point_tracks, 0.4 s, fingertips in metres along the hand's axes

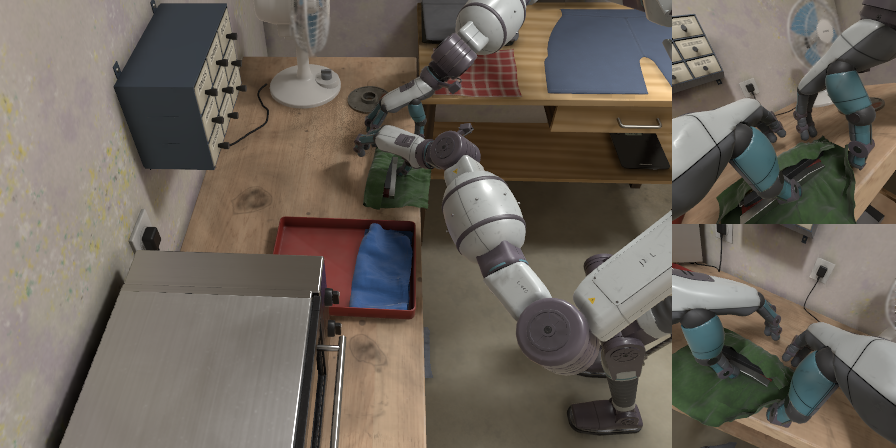R 153 -215 1536, -5 82 58, -100 -7 2, 84, tips 21 6 153, 30 110 155, 6 110 154. L 117 -162 1484, -23 30 93, 84 54 4, 85, tips 22 -5 153, 30 -110 155, 6 -111 154. Base. Camera 1855, -4 -67 -74
0: (399.8, 95.7, 1.467)
1: (414.8, 140.9, 1.535)
2: (374.3, 138.0, 1.538)
3 thumb: (0.021, 0.006, 0.153)
4 index: (0.030, 0.110, 0.155)
5 middle: (0.006, 0.110, 0.154)
10: (397.9, 136.9, 1.372)
11: (399.8, 169.2, 1.486)
12: (364.3, 146.0, 1.482)
13 thumb: (0.022, -0.005, 0.153)
14 index: (0.030, -0.110, 0.155)
15 middle: (0.006, -0.111, 0.154)
base: (0.000, 0.000, 0.000)

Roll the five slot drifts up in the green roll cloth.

0: (399.7, 95.7, 1.467)
1: (414.9, 141.0, 1.535)
2: (374.2, 138.0, 1.538)
3 thumb: (0.021, 0.005, 0.153)
4 index: (0.030, 0.111, 0.155)
10: (396.0, 136.8, 1.373)
11: (397.9, 169.0, 1.486)
12: (362.7, 146.0, 1.482)
13 thumb: (0.022, -0.006, 0.154)
15 middle: (0.006, -0.111, 0.155)
